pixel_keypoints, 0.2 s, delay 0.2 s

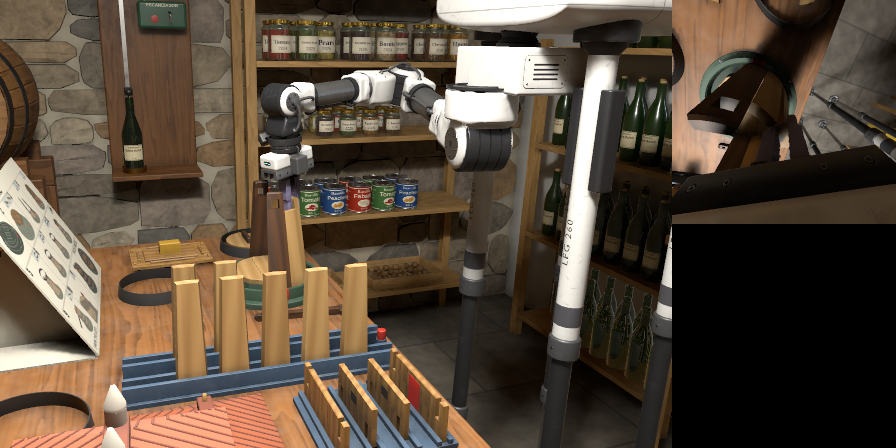R -95 -40 1301, 6 93 36, 64 -32 70, 12. Base. Camera 502, 2 -96 -29

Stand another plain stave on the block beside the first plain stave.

R448394497450477502457473496 B500500500
